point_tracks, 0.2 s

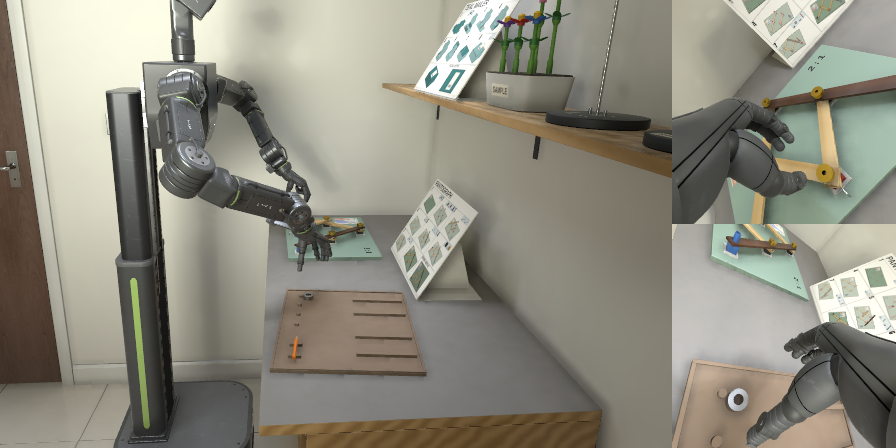R -71 107 1453, -3 95 30, 51 -24 83, 81, tips 13 -10 103, 18 89 104, 3 90 105, -11 90 102, -24 88 86. L -141 -82 1944, -3 95 30, -100 -4 5, 32, tips 13 -17 105, 20 -61 106, 5 -61 106, -8 -34 55, -18 -33 50. Base. Camera 657, 3 -95 -30
0: (309.8, 220.2, 1.416)
1: (298.7, 267.7, 1.411)
2: (318.7, 256.5, 1.494)
3: (0.013, -0.010, 0.103)
4: (0.018, 0.089, 0.104)
5: (0.003, 0.090, 0.105)
6: (-0.011, 0.090, 0.102)
7: (-0.024, 0.088, 0.086)
10: (296.6, 168.5, 1.908)
11: (289.5, 200.4, 1.945)
12: (303.5, 201.0, 1.942)
13: (0.013, -0.017, 0.105)
14: (0.020, -0.061, 0.106)
15: (0.005, -0.061, 0.106)
16: (-0.008, -0.034, 0.055)
17: (-0.018, -0.033, 0.050)
base: (0.000, 0.000, 0.000)

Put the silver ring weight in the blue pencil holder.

0: (309.8, 223.5, 1.419)
1: (298.7, 270.9, 1.413)
2: (318.7, 259.5, 1.496)
10: (296.6, 171.2, 1.910)
11: (289.5, 202.9, 1.947)
12: (303.5, 203.5, 1.945)
13: (0.013, -0.016, 0.105)
17: (-0.018, -0.033, 0.049)
